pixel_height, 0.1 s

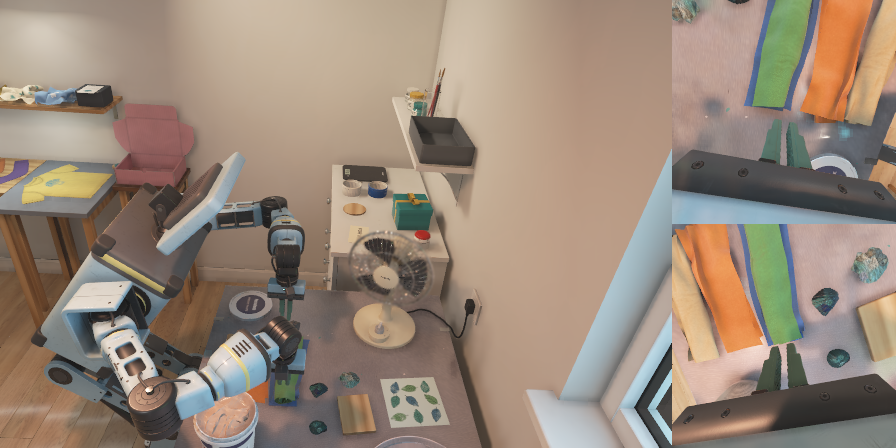R -78 1026 879, 0 98 21, 100 1 -3, 10. L -97 1032 1135, -1 99 -17, -100 0 4, 9. Base. Camera 1129, 3 52 86, 100 -6 0

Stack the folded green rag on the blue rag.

R284381084494500500524 L288321081504500499525 B500500500
